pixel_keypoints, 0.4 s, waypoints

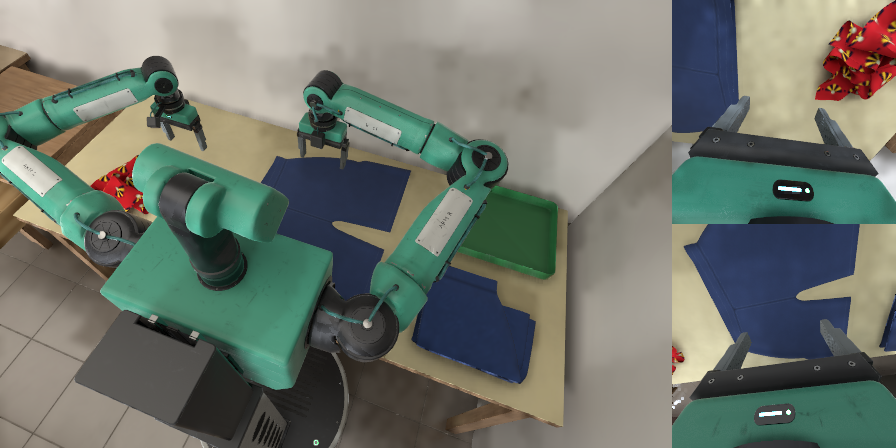R -35 -178 989, -3 55 83, 93 32 -17, 104. L -428 -239 1053, -3 55 83, -93 -31 17, 97. Base. Camera 1006, 4 -55 -84

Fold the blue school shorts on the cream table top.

R516359589505396582522416579 L370334570374372566387391561
